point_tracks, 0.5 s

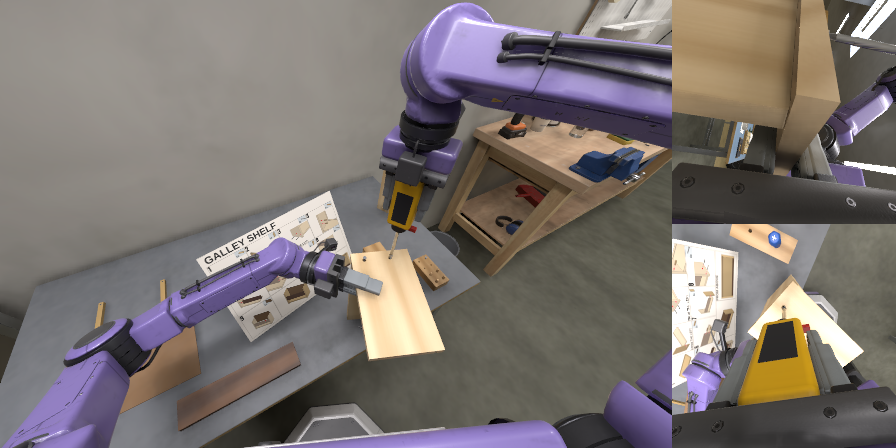R 117 -31 406, 1 67 74, 86 37 -35, 46. L 78 134 480, 93 28 -25, 0 -67 -74, 19. Base. Camera 761, 0 -67 -74
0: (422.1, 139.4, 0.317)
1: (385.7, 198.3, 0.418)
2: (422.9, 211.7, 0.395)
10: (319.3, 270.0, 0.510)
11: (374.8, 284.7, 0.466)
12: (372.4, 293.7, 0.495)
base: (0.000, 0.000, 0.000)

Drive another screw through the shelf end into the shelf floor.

0: (420.4, 146.0, 0.327)
1: (387.3, 202.9, 0.426)
2: (418.0, 214.5, 0.406)
10: (319.4, 269.4, 0.512)
11: (374.1, 286.2, 0.474)
12: (372.9, 290.9, 0.489)
